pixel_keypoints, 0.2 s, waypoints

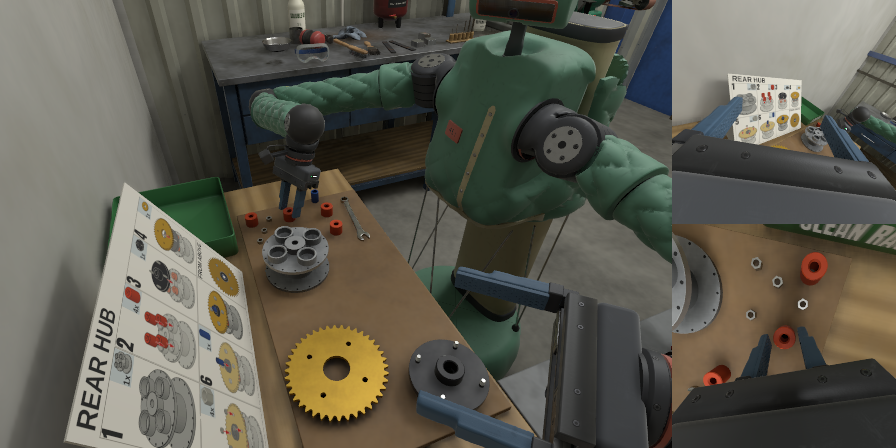R -113 -38 953, -21 88 43, -73 -43 54, 38. L 95 91 315, -90 -21 39, 42 -67 62, 110. Camera 616, -1 -77 -63

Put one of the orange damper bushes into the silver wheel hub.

R460392471454467482448461461 L791749500632576500594782500
